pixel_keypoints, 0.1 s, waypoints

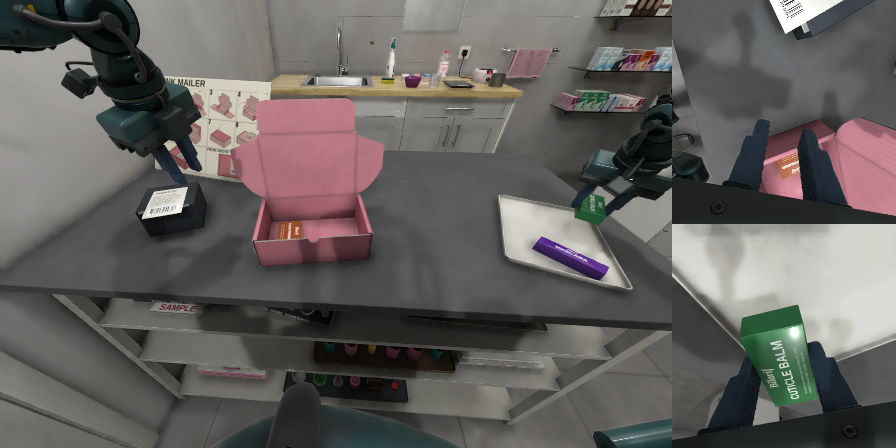R 554 -39 531, 20 56 81, -78 -41 48, 41. L -256 -92 419, -3 59 80, 39 -73 56, 26. Camera 392, 0 -78 -63

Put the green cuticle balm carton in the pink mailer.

R730386446708459471679449454 L310314502
